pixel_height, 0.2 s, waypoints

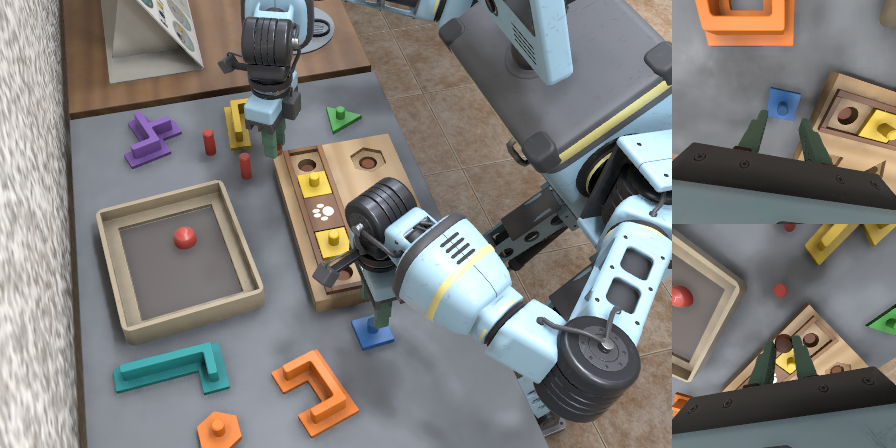R -102 914 984, -1 100 0, 34 1 94, 24. L 59 954 679, 0 100 1, -31 -1 95, 44. Base. Camera 1022, 0 75 66, 100 0 0

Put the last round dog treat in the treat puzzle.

R302150108500484499497 L373308063499499500500 B500500500
